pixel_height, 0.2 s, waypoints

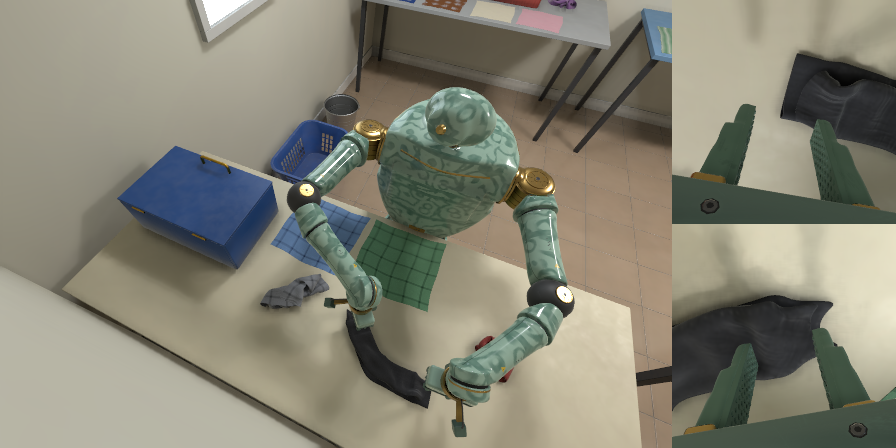R 76 928 287, -1 100 0, -26 0 97, 42. L 275 890 89, -1 100 0, -93 -1 37, 42. Base. Camera 960, 1 83 56, 100 -1 0

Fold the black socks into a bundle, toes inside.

R357318019 L437389070 B500500500
